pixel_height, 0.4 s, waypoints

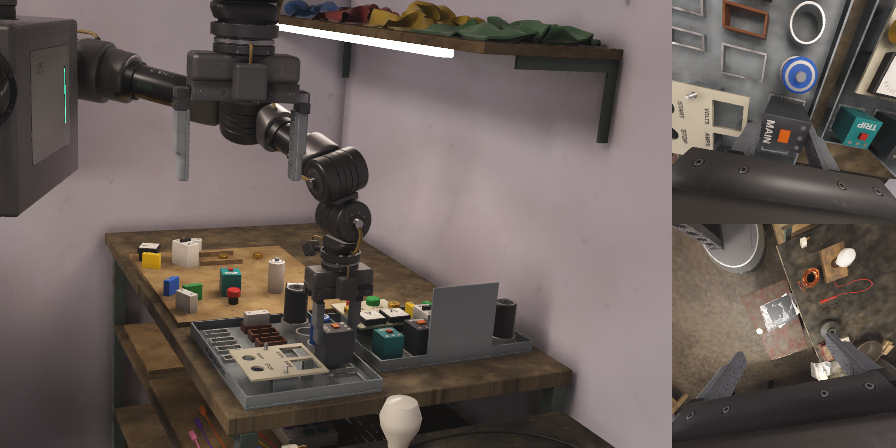R -91 180 911, 0 100 0, 95 0 30, 110. L 35 559 1410, 0 100 0, 91 0 41, 53. Camera 628, 2 25 97, 100 -7 0

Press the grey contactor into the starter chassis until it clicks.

R239167448 L334332069500500500487
